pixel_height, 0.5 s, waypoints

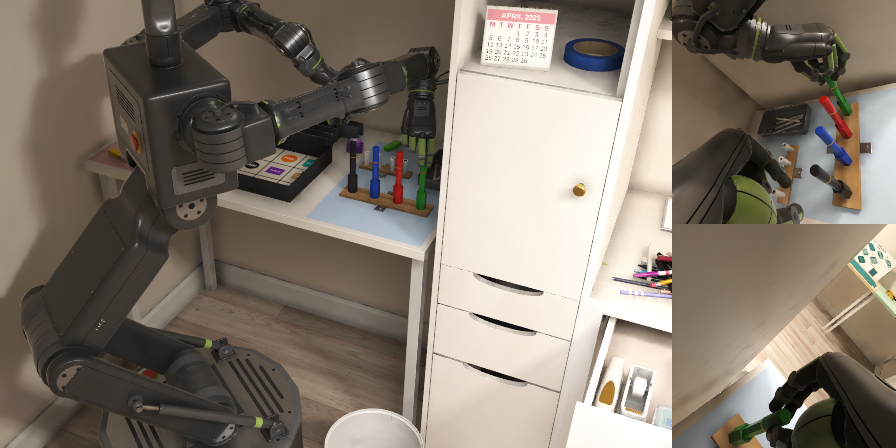R 201 867 1594, 0 100 0, -9 0 -100, 9, tips 15 34 124, 24 58 126, 6 58 124, -10 43 56, -22 42 51. L 3 813 1694, 0 100 -1, -99 0 -17, 8, tips 15 -30 125, 15 -64 126, 6 -43 74, -10 -40 66, -22 -40 59. Base. Camera 1006, 0 55 84, 100 0 0

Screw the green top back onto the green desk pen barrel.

R424159140500389500512t500495500i500507500m500507501r500497507l501497506 L337118193500499500499t500500500i500500500m500500500r500500500l500500500 B500500500
